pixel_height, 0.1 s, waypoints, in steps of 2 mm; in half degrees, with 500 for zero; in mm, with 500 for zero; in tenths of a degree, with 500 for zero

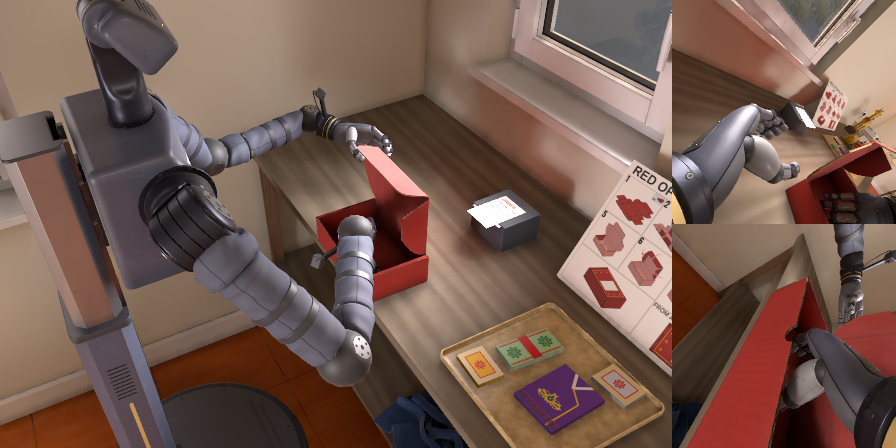R 31 1032 1150, 40 90 17, -34 -3 94, 91, tips 15 -7 124, 20 99 126, 4 100 125, -12 100 122, -27 97 106. L 54 917 1409, 34 21 -92, -94 0 -35, 54, tips 15 -13 124, 21 -81 125, 4 -82 125, -12 -82 122, -28 -84 110. Base. Camera 1808, -3 63 78, 100 5 0

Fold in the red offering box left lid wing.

R369262380496500501498t506505502i509503499m500500500r500499500l499502499 L383165441500500500501t500500500i500499500m500500500r500499500l500499500 B500500500
